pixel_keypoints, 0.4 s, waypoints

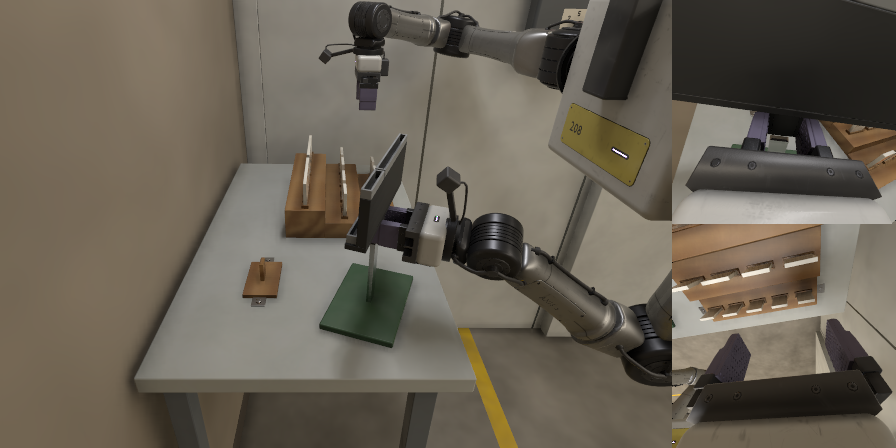R 72 -302 992, -2 86 50, -2 -50 86, 94. L 64 0 630, -94 -19 27, 33 -47 82, 33. Base. Camera 474, 2 -87 -50

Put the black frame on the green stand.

R531234500 L618523503541495483538505524
